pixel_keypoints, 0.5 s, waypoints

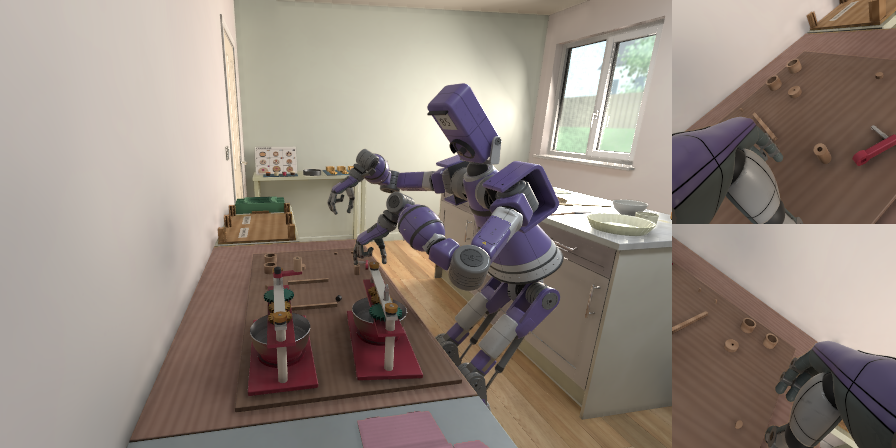R 24 -54 1460, 1 96 27, -98 5 -17, 38, tips 15 20 124, 24 73 125, 6 73 126, -10 40 66. L 113 123 1226, 7 94 32, 99 -5 -9, 55, tips 15 1 125, 15 -93 126, 6 -43 74, -10 -40 66. Base. Camera 542, 0 -96 -28

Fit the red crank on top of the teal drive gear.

R505434500513478501497479499t500500501m500500500r500500499 L524498535541547517521543554t500500500i500499500m500500500r500500500 B500500500
